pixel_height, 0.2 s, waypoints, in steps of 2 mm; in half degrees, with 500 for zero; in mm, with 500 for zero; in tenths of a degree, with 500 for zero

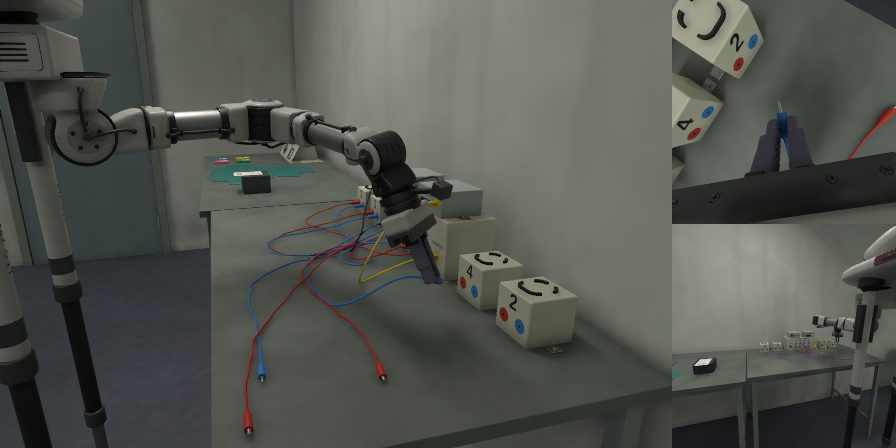R 159 312 725, 37 90 -21, -49 0 -87, 10. Base. Camera 1239, 0 29 96, 100 1 0

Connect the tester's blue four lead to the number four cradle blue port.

R432270462500475500490 B500500500
